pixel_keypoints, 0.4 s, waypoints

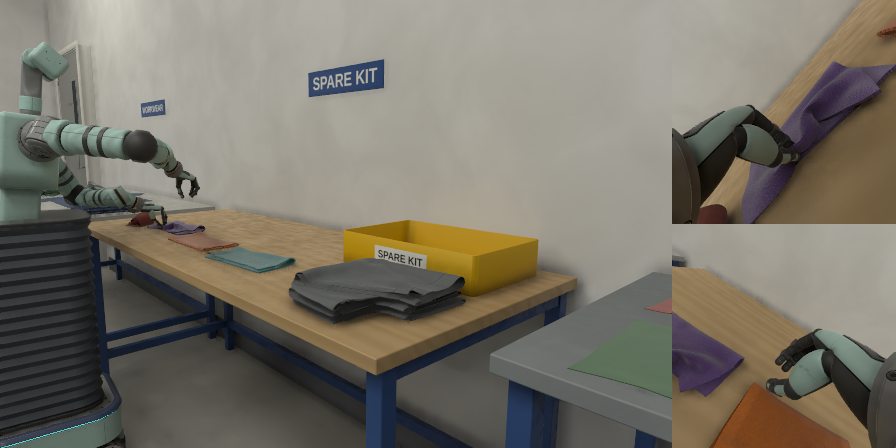R -555 -109 1820, -13 86 49, 75 -24 62, 21, tips 13 23 104, 18 56 105, 4 56 105. L -716 3 2027, 31 87 38, -73 47 -49, 0, tips 13 -30 105, 16 -42 105, 5 -41 107. Base. Camera 349, 0 -99 -16

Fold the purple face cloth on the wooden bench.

R350411500345457498357453502t500500500i500500500 L315462499324502499329499499t502475490i501513494m499509495 B500500500
